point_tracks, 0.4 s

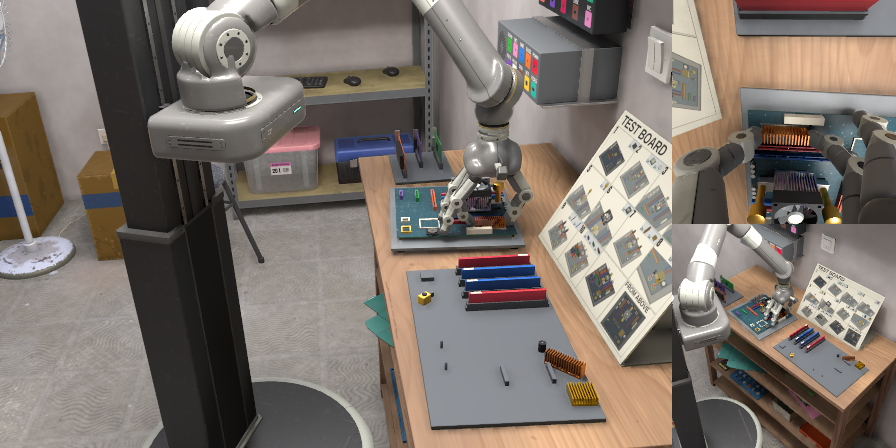R 318 -14 1445, 7 89 46, -100 4 8, 52, tips 0 -38 175, 30 95 176, 0 38 177, -30 94 177. Base. Camera 717, -7 -89 -46
0: (491.2, 162.1, 1.390)
1: (507.2, 215.4, 1.442)
2: (471.6, 216.7, 1.447)
3: (0.000, -0.038, 0.175)
4: (0.030, 0.095, 0.176)
5: (0.000, 0.038, 0.177)
6: (-0.030, 0.094, 0.177)
base: (0.000, 0.000, 0.000)

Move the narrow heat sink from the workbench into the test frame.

0: (490.4, 170.0, 1.398)
1: (502.3, 223.0, 1.450)
2: (474.1, 223.9, 1.455)
3: (0.000, -0.002, 0.162)
5: (0.000, -0.018, 0.152)
